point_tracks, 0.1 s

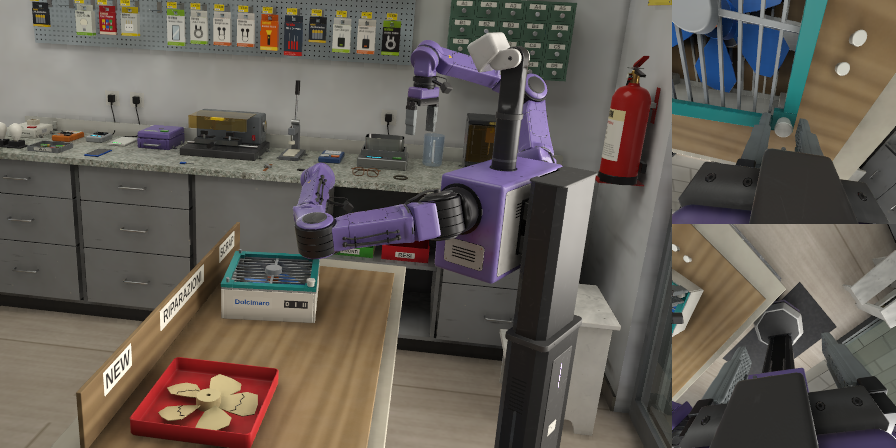R 251 -282 2012, -5 95 31, 66 -20 73, 94. L -59 77 1910, -5 95 30, 2 -30 95, 34. Base. Camera 787, 5 -95 -31
0: (423.1, 87.0, 1.975)
1: (408.5, 129.8, 1.970)
2: (430.2, 126.0, 2.053)
10: (315.5, 209.5, 1.874)
11: (314.3, 247.1, 1.936)
12: (313.4, 253.6, 1.884)
base: (0.000, 0.000, 0.000)

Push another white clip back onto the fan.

0: (423.2, 87.0, 1.975)
1: (408.5, 129.9, 1.970)
2: (430.3, 126.1, 2.053)
10: (315.6, 206.7, 1.872)
11: (314.4, 244.4, 1.934)
12: (313.5, 250.9, 1.883)
